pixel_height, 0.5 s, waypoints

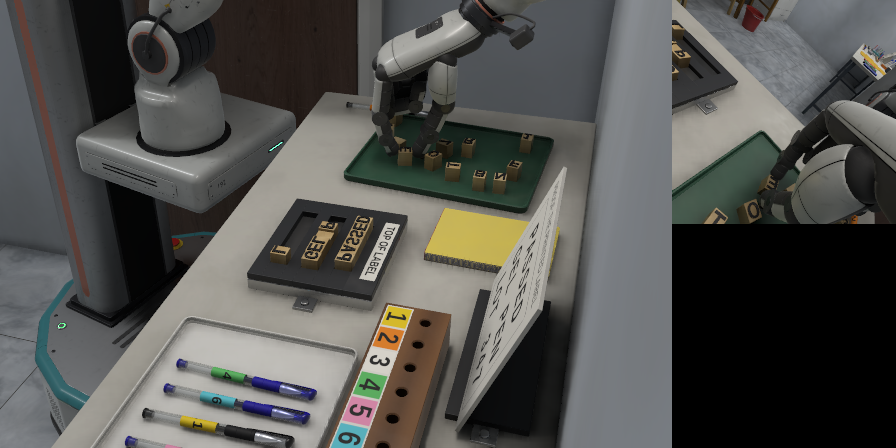R 89 563 1058, -8 100 1, -99 -8 6, 2, tips 28 47 178, 29 85 178, 7 57 90, -14 54 83, -30 54 78. Camera 598, -1 55 83, 100 2 0

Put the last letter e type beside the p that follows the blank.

R404124064500489500498t502505499i500494499m500500500r500500500l501500500
